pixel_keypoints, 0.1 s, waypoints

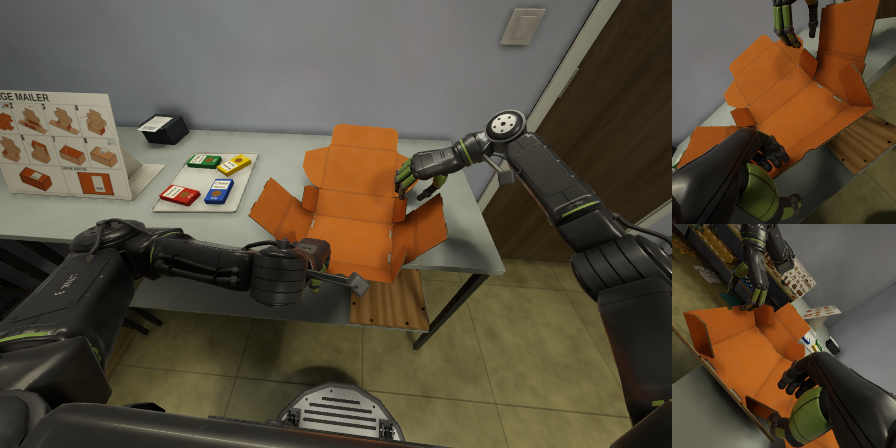R 191 -72 605, -20 54 82, -98 -10 -17, 34, tips 15 23 124, 21 71 125, 4 71 125, -12 72 121, -28 74 109. L -35 113 523, 2 64 77, -19 76 -62, 44, tips 15 -18 124, 21 -76 126, 4 -76 125, -12 -77 121, -28 -79 109. Base. Head 6 49. Camera 1349, 0 -66 -75

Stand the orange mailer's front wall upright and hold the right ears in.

R598407514584463513562458512t500500500i500500500m500499500r500500500l500500500 L480524525481589524486555515t500500500m500500500r500500500l500500500 B500500500
